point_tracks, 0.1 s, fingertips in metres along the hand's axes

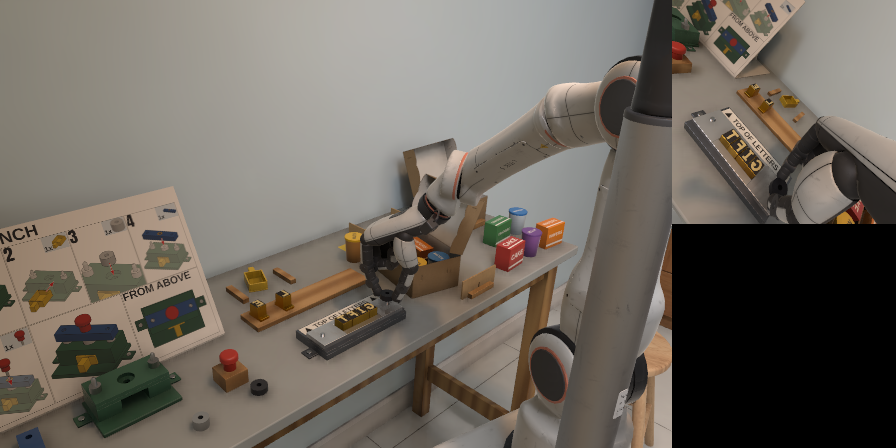R 101 132 1152, 0 91 41, -84 -22 49, 11, tips 21 42 176, 22 86 178, 9 63 89, -14 60 80, -31 60 72. Base. Camera 649, 0 -91 -41
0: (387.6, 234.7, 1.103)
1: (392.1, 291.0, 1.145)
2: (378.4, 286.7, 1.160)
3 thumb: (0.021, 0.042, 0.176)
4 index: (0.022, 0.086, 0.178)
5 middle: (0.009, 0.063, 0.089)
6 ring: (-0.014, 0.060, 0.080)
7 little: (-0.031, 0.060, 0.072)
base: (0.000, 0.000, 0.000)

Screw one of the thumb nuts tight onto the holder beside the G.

0: (387.2, 237.3, 1.106)
1: (389.3, 292.5, 1.150)
2: (380.5, 289.7, 1.159)
3 thumb: (0.023, 0.058, 0.172)
4 index: (0.025, 0.071, 0.173)
6 ring: (-0.014, 0.061, 0.080)
